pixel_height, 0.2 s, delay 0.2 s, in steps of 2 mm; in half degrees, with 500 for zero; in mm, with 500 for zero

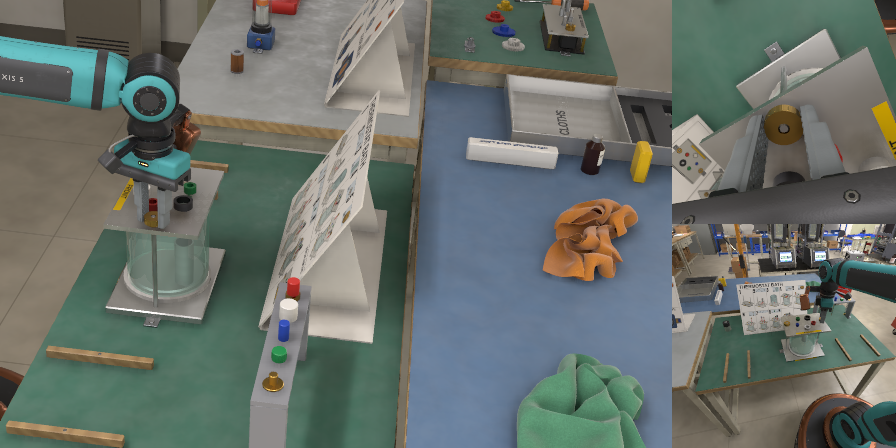R -225 886 1363, 0 100 0, -91 0 42, 28. Camera 1841, 4 54 84, 100 -7 0

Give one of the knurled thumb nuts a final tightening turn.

R153216476500579500490
